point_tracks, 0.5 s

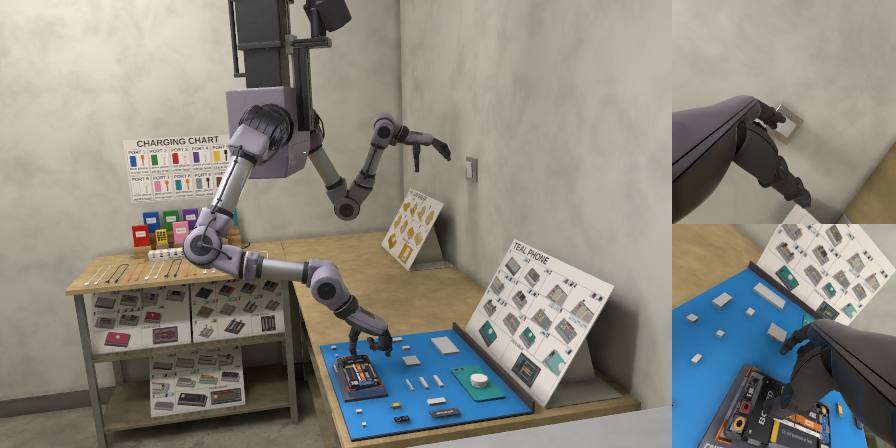R 89 326 1319, 4 97 22, 100 -6 7, 47, tips 15 4 124, 24 88 126, 5 44 74, -11 40 66, -27 38 59. L 345 -218 1891, 43 83 37, -90 35 26, 96, tips 15 12 123, 26 -105 124, 5 -106 125, -16 -106 122, -40 -102 103. Base. Camera 665, -5 -97 -22
0: (369.5, 308.5, 1.292)
1: (357.6, 354.7, 1.317)
2: (384.1, 352.6, 1.322)
3: (0.015, 0.004, 0.124)
4: (0.024, 0.088, 0.126)
5: (0.005, 0.044, 0.074)
6: (-0.011, 0.040, 0.066)
7: (-0.027, 0.038, 0.059)
10: (419.1, 132.2, 1.847)
11: (416.2, 168.2, 1.906)
12: (446.9, 155.9, 1.877)
13: (0.015, 0.012, 0.123)
14: (0.026, -0.105, 0.124)
15: (0.005, -0.106, 0.125)
16: (-0.016, -0.106, 0.122)
17: (-0.040, -0.102, 0.103)
base: (0.000, 0.000, 0.000)

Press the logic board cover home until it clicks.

0: (367.3, 309.1, 1.294)
1: (355.6, 355.3, 1.318)
2: (382.3, 353.0, 1.323)
3: (0.015, 0.005, 0.124)
4: (0.024, 0.089, 0.126)
6: (-0.011, 0.040, 0.065)
10: (418.8, 132.2, 1.848)
11: (415.9, 168.2, 1.907)
12: (446.6, 155.9, 1.878)
